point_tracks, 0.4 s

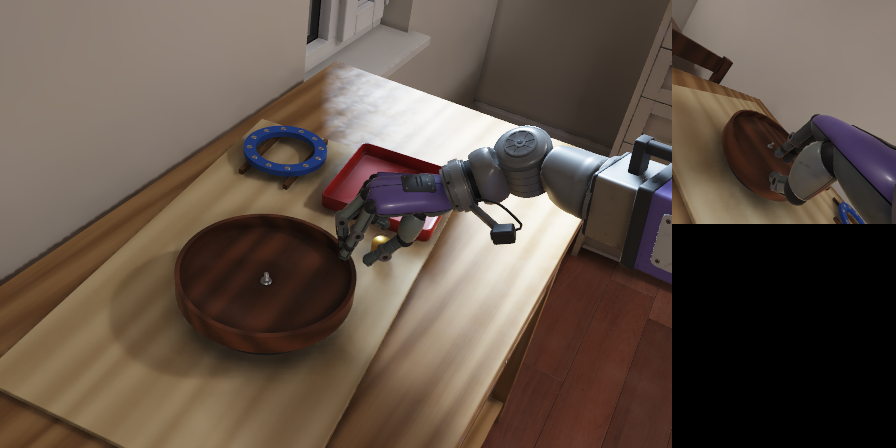R 29 35 923, -49 69 53, -87 -36 -33, 20, tips 15 30 122, 23 65 123, 6 66 123, -9 31 79, -18 32 70. Base. Camera 1484, 10 -78 -62
0: (410.1, 181.6, 0.859)
1: (371.6, 256.1, 0.930)
2: (344.2, 244.9, 0.917)
3: (0.015, 0.030, 0.122)
4: (0.023, 0.065, 0.123)
5: (0.006, 0.066, 0.123)
6: (-0.009, 0.031, 0.079)
7: (-0.018, 0.032, 0.070)
base: (0.000, 0.000, 0.000)

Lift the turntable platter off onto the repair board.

0: (408.5, 188.6, 0.864)
1: (370.3, 262.2, 0.935)
2: (342.9, 251.1, 0.921)
4: (0.023, 0.065, 0.124)
7: (-0.018, 0.032, 0.071)
